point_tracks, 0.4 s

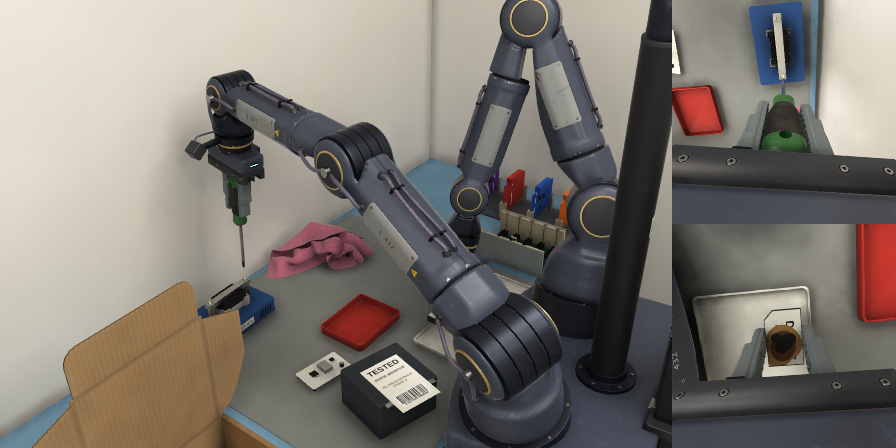R 202 158 1416, -15 94 30, -76 -30 57, 36. L -183 -34 1421, -2 85 53, -67 -41 63, 31. Base. Camera 939, -5 -86 -52
0: (456.9, 247.8, 1.380)
1: (456.7, 313.8, 1.400)
2: (431.2, 302.7, 1.432)
10: (233.9, 146.3, 1.358)
11: (228.8, 199.2, 1.437)
12: (245.0, 210.0, 1.405)
base: (0.000, 0.000, 0.000)

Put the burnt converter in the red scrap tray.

0: (406.8, 241.4, 1.402)
1: (399.6, 303.0, 1.432)
2: (390.9, 299.2, 1.443)
10: (233.3, 146.4, 1.359)
11: (233.2, 202.6, 1.428)
12: (239.5, 206.8, 1.416)
